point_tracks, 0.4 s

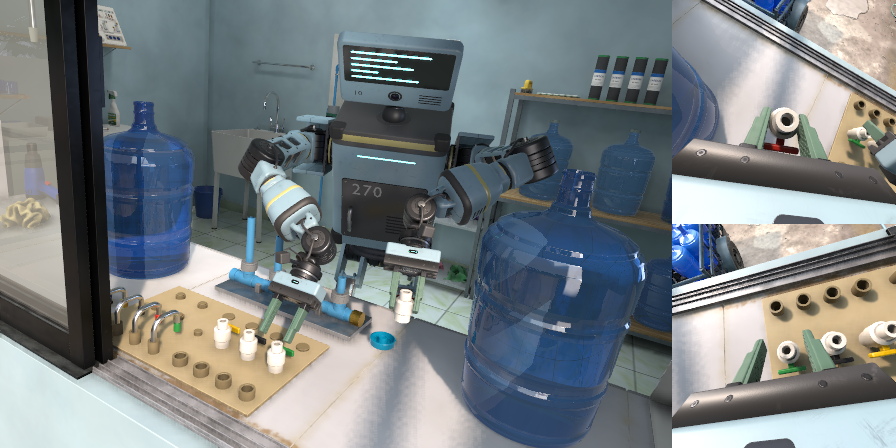R -122 224 982, -41 84 -35, -86 -23 46, 52. L 137 162 949, -22 88 -41, -97 -17 17, 37. Base. Camera 608, 10 -95 -29
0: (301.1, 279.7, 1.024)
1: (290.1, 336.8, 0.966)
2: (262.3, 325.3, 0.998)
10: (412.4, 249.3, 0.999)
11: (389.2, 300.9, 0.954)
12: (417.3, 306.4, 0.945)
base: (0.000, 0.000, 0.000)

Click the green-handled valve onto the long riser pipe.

0: (300.3, 286.2, 1.028)
1: (289.6, 343.4, 0.970)
2: (262.0, 332.0, 1.003)
10: (412.4, 249.3, 0.999)
11: (391.6, 301.4, 0.953)
12: (414.8, 305.9, 0.946)
